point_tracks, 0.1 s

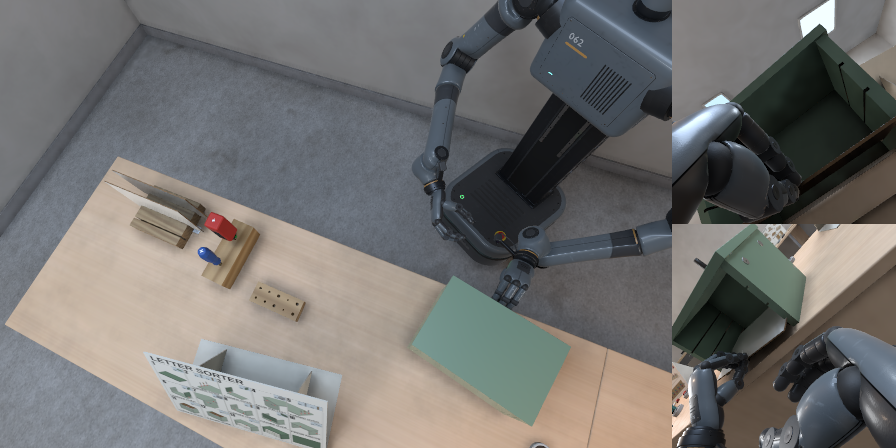R 375 12 1093, 83 54 -14, -55 83 -5, 36, tips 17 21 124, 26 73 125, 6 73 124, -15 73 121. L 433 212 1018, -46 87 18, 32 -3 95, 0, tips 16 -42 123, 24 -51 125, 6 -51 124, -13 -48 121. Base. Camera 1094, -9 -34 -94
0: (428.2, 205.0, 1.110)
1: (468.9, 219.1, 1.094)
2: (458.6, 235.1, 1.091)
3: (0.017, 0.021, 0.124)
4: (0.026, 0.073, 0.125)
5: (0.006, 0.073, 0.124)
6: (-0.015, 0.073, 0.121)
10: (518.8, 263.7, 0.996)
11: (494.1, 300.3, 1.027)
12: (494.7, 302.0, 1.008)
13: (0.016, -0.042, 0.123)
14: (0.024, -0.051, 0.125)
15: (0.006, -0.051, 0.124)
16: (-0.013, -0.048, 0.121)
base: (0.000, 0.000, 0.000)

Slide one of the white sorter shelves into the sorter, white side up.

0: (428.1, 205.2, 1.110)
1: (468.8, 219.2, 1.094)
2: (458.5, 235.2, 1.091)
10: (515.2, 270.6, 0.991)
11: (490.4, 307.1, 1.023)
12: (491.0, 309.0, 1.004)
13: (0.018, -0.046, 0.122)
14: (0.023, -0.045, 0.123)
15: (0.006, -0.049, 0.123)
